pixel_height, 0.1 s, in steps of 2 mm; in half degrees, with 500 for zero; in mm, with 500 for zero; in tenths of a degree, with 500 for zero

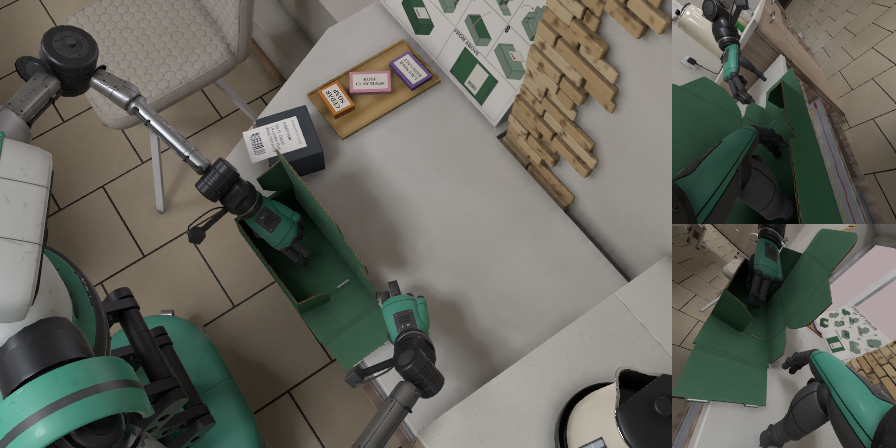R 53 1281 399, 8 98 19, -22 -17 96, 90, tips 15 -6 125, 24 99 125, 7 100 125, -10 40 66, -21 39 60. L -159 1303 566, 14 98 16, -79 2 61, 69, tips 13 -6 124, 23 -95 125, 6 -83 125, -10 -40 63, -21 -39 57. Base. Camera 2041, -4 90 42, 100 5 0

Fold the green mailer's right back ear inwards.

R382313377499503498500t500500500i500501500m500500500r500499500l500500499 L286246362501500502485t502493500i501506500m500498500r500500498l501499497 B500500500
